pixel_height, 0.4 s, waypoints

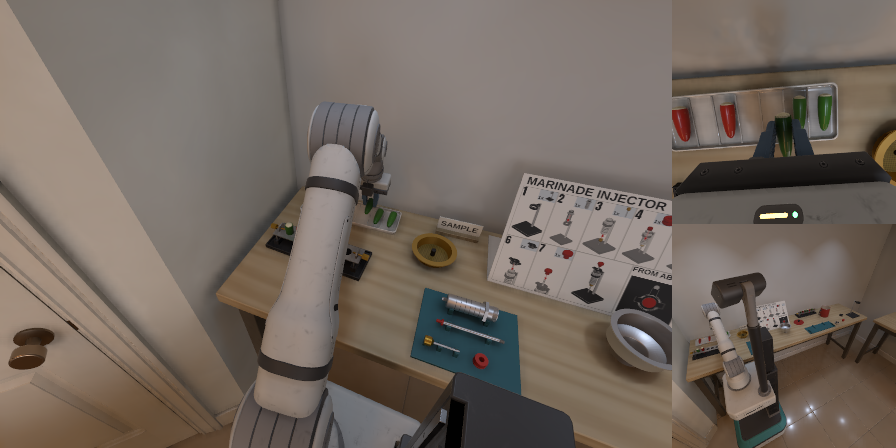R 111 616 765, 7 98 19, 94 0 -35, 22. Base. Head -67 43. Camera 693, 0 68 73, 100 0 0

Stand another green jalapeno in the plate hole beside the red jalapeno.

R379208115500476500498 B500500500
